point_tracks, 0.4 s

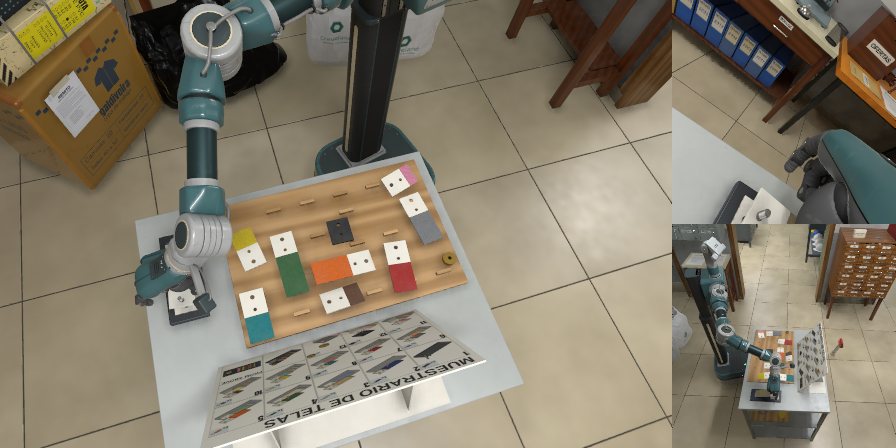R -314 138 867, -5 42 90, -96 23 -16, 47, tips 15 4 123, 15 89 124, 6 44 74, -10 40 66, -21 39 60. Base. Camera 946, 3 -43 -90
0: (150.3, 275.3, 0.758)
1: (188.3, 291.0, 0.872)
2: (152.4, 299.9, 0.861)
3: (0.015, 0.004, 0.123)
4: (0.015, 0.089, 0.124)
5: (0.006, 0.044, 0.074)
6: (-0.010, 0.040, 0.066)
7: (-0.021, 0.039, 0.060)
base: (0.000, 0.000, 0.000)

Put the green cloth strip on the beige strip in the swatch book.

0: (156.6, 273.4, 0.760)
1: (193.8, 289.1, 0.874)
2: (158.2, 298.0, 0.863)
3: (0.015, 0.004, 0.124)
7: (-0.021, 0.039, 0.059)
